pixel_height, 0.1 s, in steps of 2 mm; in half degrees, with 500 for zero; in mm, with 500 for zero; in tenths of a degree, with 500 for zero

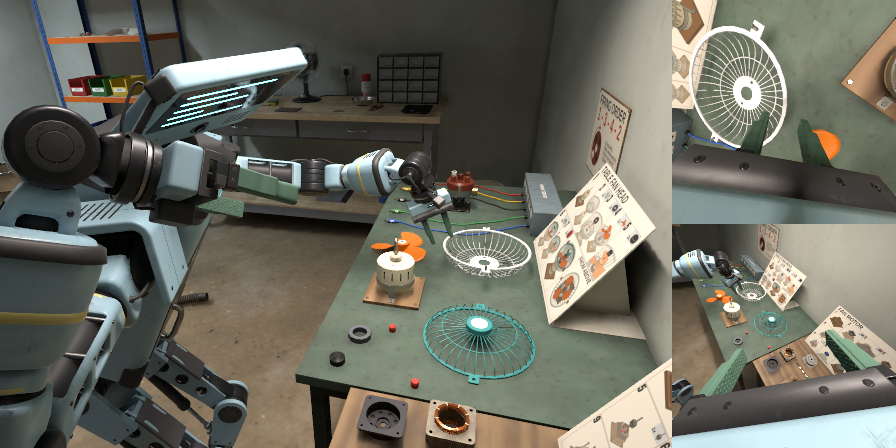R -99 196 483, 75 46 48, 66 -40 -64, 110. L 265 566 1100, 37 93 -3, -93 36 -4, 41. Base. Camera 1467, -2 43 90, 100 4 0

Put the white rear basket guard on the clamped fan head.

R256200636500500500500 L440239444504498499500
